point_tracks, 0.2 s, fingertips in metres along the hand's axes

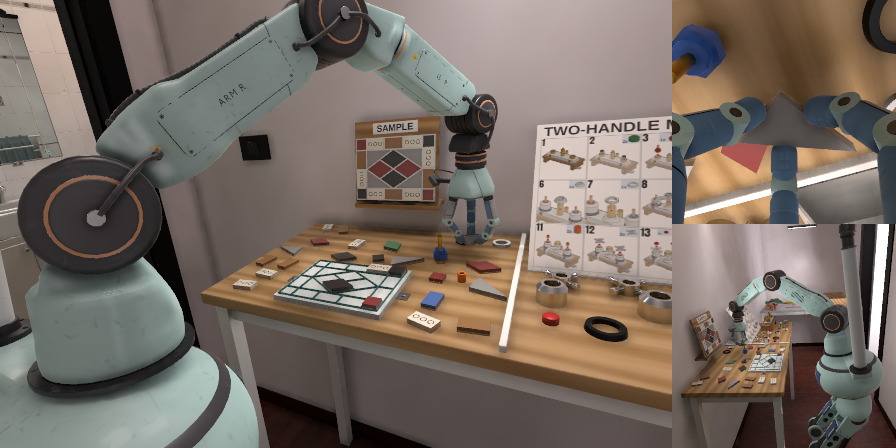R 290 25 792, 12 94 31, 98 -16 13, 28, tips 0 -22 147, 20 11 146, -18 11 147. Base. Camera 348, -11 -95 -30
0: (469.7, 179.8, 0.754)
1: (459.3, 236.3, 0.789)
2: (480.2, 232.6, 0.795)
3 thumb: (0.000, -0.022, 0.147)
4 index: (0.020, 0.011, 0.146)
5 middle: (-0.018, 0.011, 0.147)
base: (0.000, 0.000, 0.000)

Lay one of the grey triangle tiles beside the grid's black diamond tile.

0: (468.4, 179.7, 0.739)
1: (461.8, 237.1, 0.772)
2: (475.0, 233.8, 0.781)
3 thumb: (0.000, -0.012, 0.143)
4 index: (0.008, 0.005, 0.141)
5 middle: (-0.005, 0.002, 0.140)
